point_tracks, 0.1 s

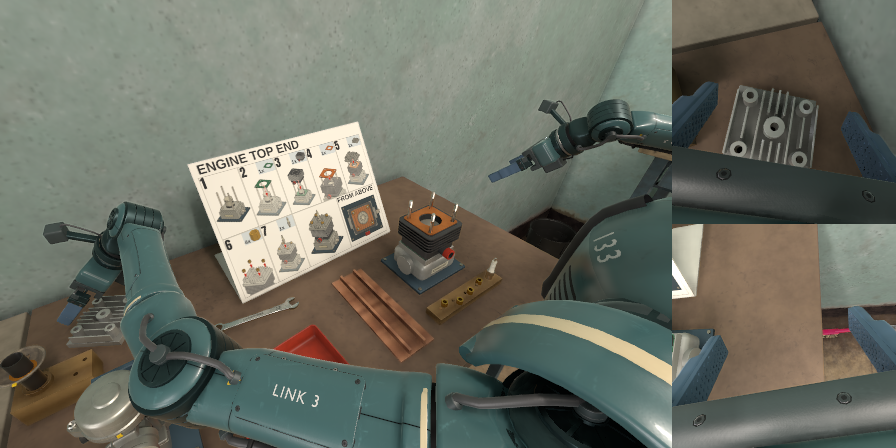R 415 -134 757, -47 28 83, 73 -40 55, 107. L -464 126 579, -69 60 40, -5 -58 81, 110. Base. Camera 525, -2 -81 -58
0: (557.6, 143.8, 0.657)
1: (493.2, 176.6, 0.722)
2: (515.6, 160.6, 0.792)
10: (113.1, 254.2, 0.532)
11: (106.0, 266.3, 0.632)
12: (63.8, 319.5, 0.527)
base: (0.000, 0.000, 0.000)

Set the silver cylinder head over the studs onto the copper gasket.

0: (557.7, 143.8, 0.656)
1: (493.2, 176.6, 0.722)
2: (515.7, 160.6, 0.792)
10: (114.2, 255.9, 0.534)
11: (107.1, 267.6, 0.634)
12: (65.2, 320.8, 0.529)
